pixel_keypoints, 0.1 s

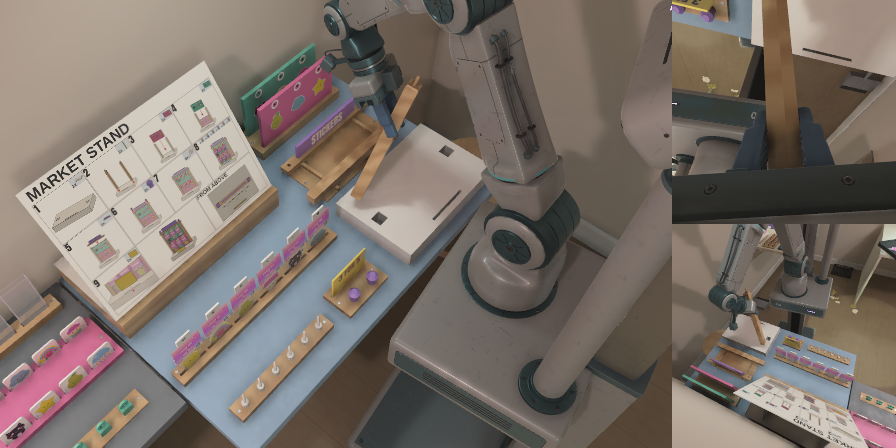R 109 -182 1277, 39 78 49, 43 -62 65, 23. Base. Camera 1218, 1 -57 -83

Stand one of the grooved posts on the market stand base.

R526278490551368491557359478 B500500500
